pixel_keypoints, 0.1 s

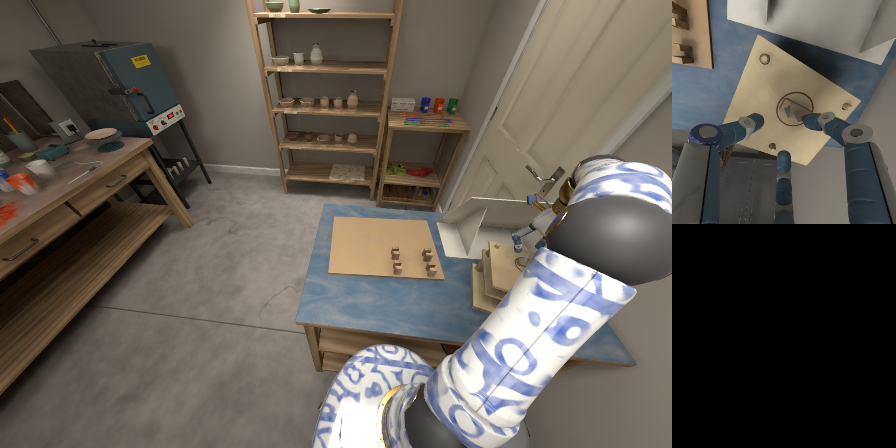R 550 77 621, 11 70 70, 91 21 -36, 52, tips 0 -34 147, 30 17 147, -29 17 146. Base. Camera 720, 0 -70 -71

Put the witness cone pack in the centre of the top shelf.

R729490420679533439724547422t500487500i511507500m488507500 B500500500
